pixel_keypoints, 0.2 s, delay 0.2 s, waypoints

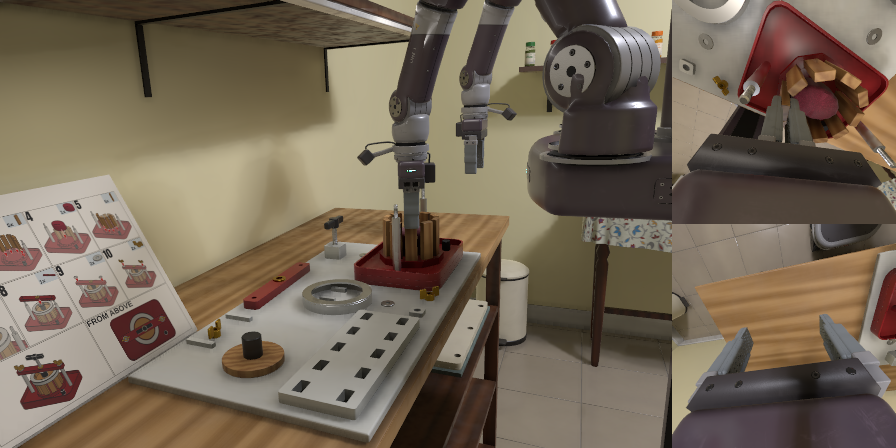R 361 -151 1348, 5 97 24, -42 24 -88, 94. L 150 -5 1023, 5 97 24, 12 -24 96, 11. Base. Camera 1222, -5 -97 -24

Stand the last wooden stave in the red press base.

R637343499640408500632417500 L574411502574500497574503507 B500500499
